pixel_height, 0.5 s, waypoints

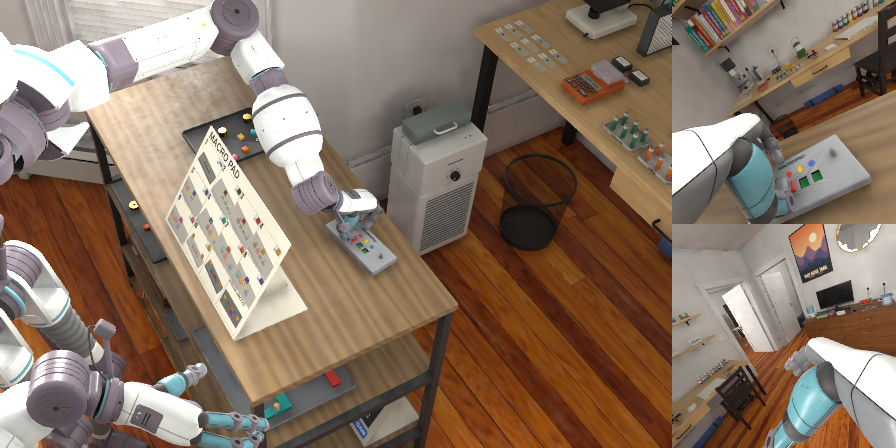R -139 1190 678, 60 58 55, 69 -4 -72, 119, tips 21 -14 152, 30 130 154, 6 130 155. L 100 1666 1429, 5 100 4, -75 7 -66, 9, tips 24 -37 133, 26 -79 136, 9 -54 92. Base. Camera 1702, 2 75 66, 100 -2 0

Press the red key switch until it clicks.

R226400511500500500500t500500500 L358235018500500500501t500500499i500500500m500500500 B500500500
